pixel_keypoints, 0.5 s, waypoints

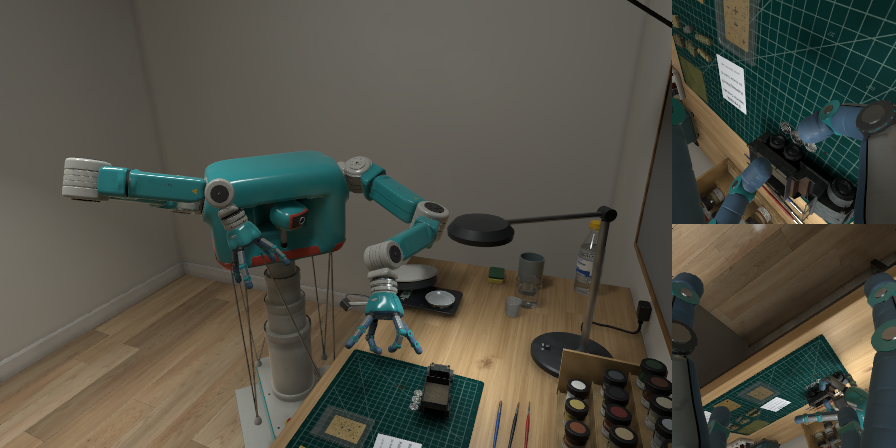R -183 114 1077, 42 88 23, 87 -33 -36, 126, tips 0 -73 123, 72 0 123, 0 72 123, -72 0 123. L 105 275 930, -2 93 -38, -54 31 78, 29, tips 0 21 111, 94 0 111, 0 -21 111, -96 0 108. Camera 666, -5 -94 -35

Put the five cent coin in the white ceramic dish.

R402504500402580500450554500m500500500 L536633477531719467541716469t500500500i503500497m500500500r500500500
